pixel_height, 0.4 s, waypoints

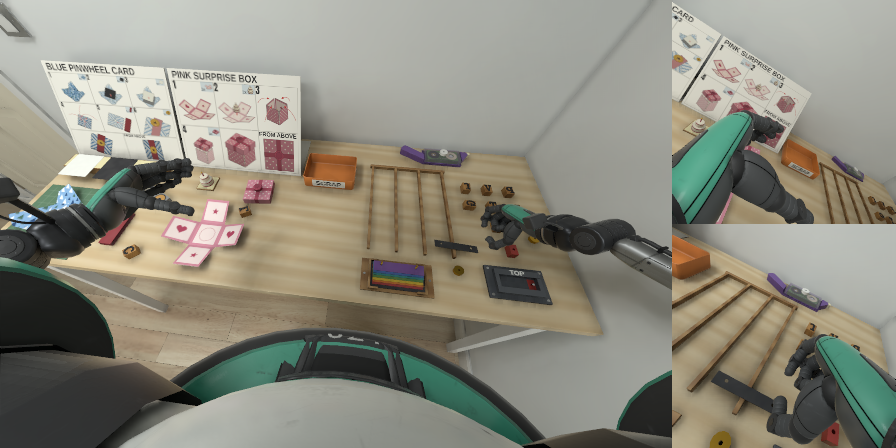R 375 526 315, -30 95 4, 8 -2 100, 15, tips 17 25 107, 17 68 108, 6 43 74, -10 40 66, -22 39 59. L -280 333 303, 88 34 33, 33 4 -94, 96, tips 15 12 123, 21 -106 124, 4 -106 125, -13 -107 122, -28 -104 102. Base. Camera 618, 0 84 55, 100 0 0

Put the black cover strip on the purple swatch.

R473241047500499500501t500500500m500500499r500500500l501500499 L185185285 B500500500
